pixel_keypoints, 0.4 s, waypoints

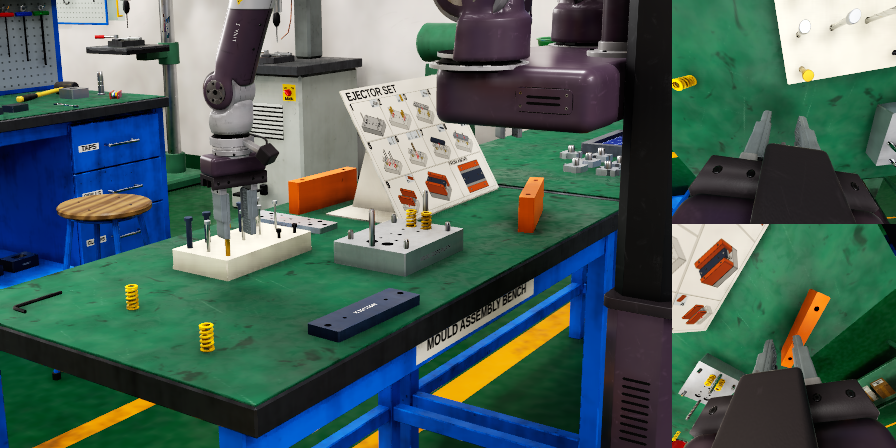R 352 -188 1969, 1 97 25, 97 -7 25, 26. L -160 7 1560, 3 97 25, 84 -16 53, 36. Base. Camera 487, -2 -97 -25

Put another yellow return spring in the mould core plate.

R672273500 L299430446321540447287548446 B500500500
